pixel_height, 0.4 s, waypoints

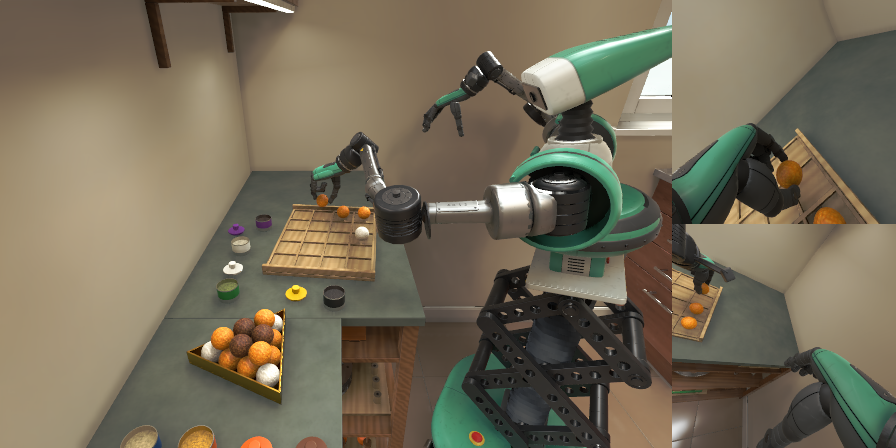R 342 294 1175, 0 100 0, -84 0 54, 96, tips 15 -12 123, 21 106 124, 4 106 125, -13 107 122, -28 104 102. L -45 465 1038, -13 99 5, 95 14 -28, 21, tips 15 -21 124, 15 -70 125, 6 -43 69, -10 -40 61, -21 -40 55. Camera 544, 0 47 88, 100 1 0

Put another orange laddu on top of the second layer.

R442130250 L315185144499494503485t500496499i500503499m500500500r500500500l500500500
